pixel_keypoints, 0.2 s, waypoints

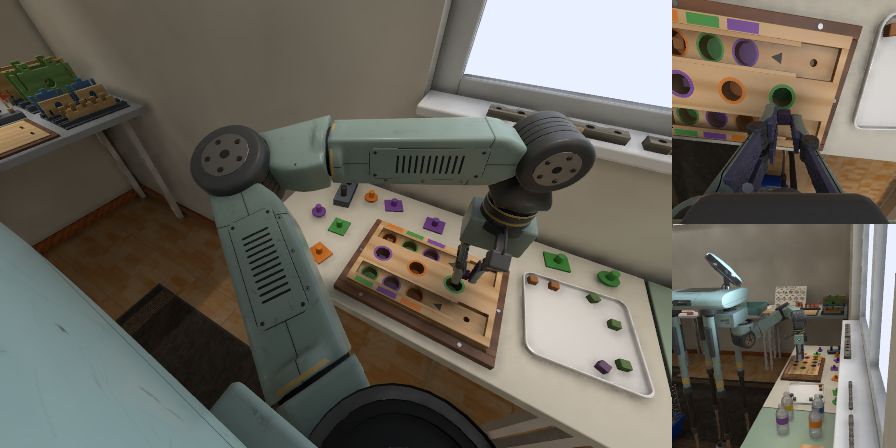R 236 86 481, 0 68 73, 92 28 -27, 15. Base. Camera 515, 0 -68 -73

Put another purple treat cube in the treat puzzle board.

R621498517590560513606569514 B500500500
